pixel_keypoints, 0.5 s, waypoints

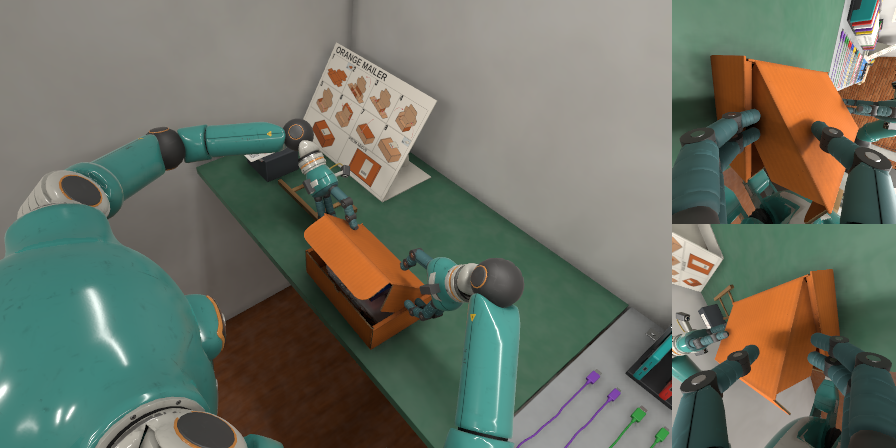R 143 115 870, -38 13 92, 22 97 -5, 55, tips 0 -36 146, 12 37 146, -12 35 147. L 20 8 1028, 45 89 -1, 41 -22 -89, 56, tips 0 39 145, 12 -34 146, -12 -35 146. Base. Camera 840, 2 -71 -70

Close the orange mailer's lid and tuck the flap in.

R593564414571538441560603424t500498500i500500501m500502500 L484437504515501501500513507t500496500i500490501m500494501 B500500500
